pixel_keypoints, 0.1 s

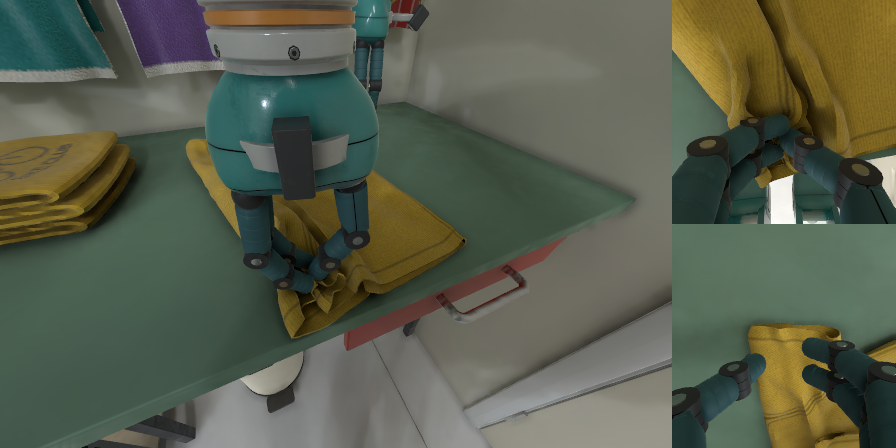R 46 -219 412, -2 71 71, 4 71 -71, 27, tips 0 -22 146, 12 21 147, -12 21 147. L -21 37 200, 0 74 67, 99 -9 10, 0, tips 0 5 146, 12 -4 146, -12 -7 148. Base. Head -15 42. Camera 1044, 0 -74 -67

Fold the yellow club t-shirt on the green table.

R532184500523311505526326495t500500500i500500501m500500501 L458345486487558492464563491t500476486i500517491m500521490 B500500500
